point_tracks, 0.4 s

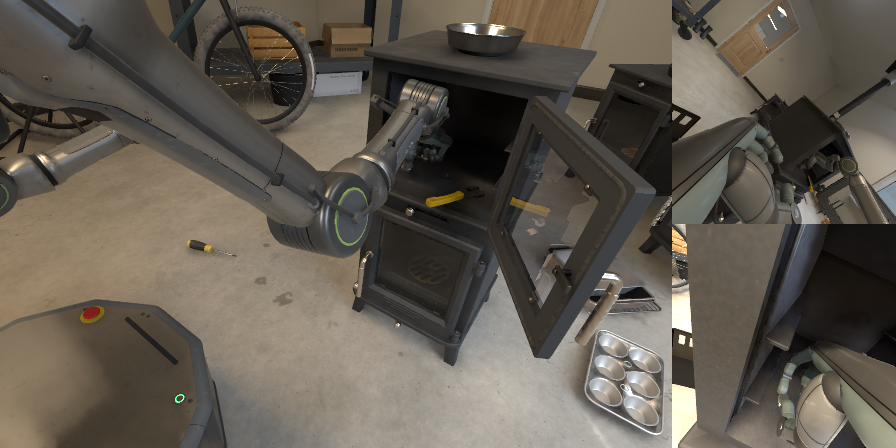R 177 -139 886, -14 67 73, 60 -53 60, 0, tips 15 43 127, 28 65 130, 8 54 83, -12 49 74, -26 48 67. L -228 -227 836, 81 37 -46, -59 46 -67, 19, tips 20 -30 128, 20 -82 130, 7 -51 88, -12 -48 78, -26 -47 71. Camera 921, 3 -81 -59
0: (423.7, 123.1, 0.798)
1: (405.8, 167.7, 0.880)
2: (409.8, 164.1, 0.892)
3: (0.015, 0.043, 0.127)
4: (0.028, 0.065, 0.130)
5: (0.008, 0.054, 0.083)
6: (-0.012, 0.049, 0.074)
7: (-0.026, 0.048, 0.067)
10: (201.9, 112.2, 0.891)
11: (228.8, 126.6, 0.823)
12: (241.9, 121.8, 0.849)
13: (0.020, -0.030, 0.128)
14: (0.020, -0.082, 0.130)
15: (0.007, -0.051, 0.088)
16: (-0.012, -0.048, 0.078)
17: (-0.026, -0.047, 0.071)

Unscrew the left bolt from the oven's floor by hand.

0: (423.9, 123.9, 0.799)
1: (405.8, 168.5, 0.880)
2: (410.1, 164.6, 0.893)
3: (0.007, 0.040, 0.128)
4: (0.034, 0.068, 0.130)
5: (0.007, 0.054, 0.083)
6: (-0.012, 0.049, 0.073)
10: (202.1, 112.2, 0.891)
11: (228.9, 126.7, 0.823)
12: (242.2, 121.8, 0.849)
14: (0.020, -0.082, 0.129)
17: (-0.026, -0.047, 0.070)
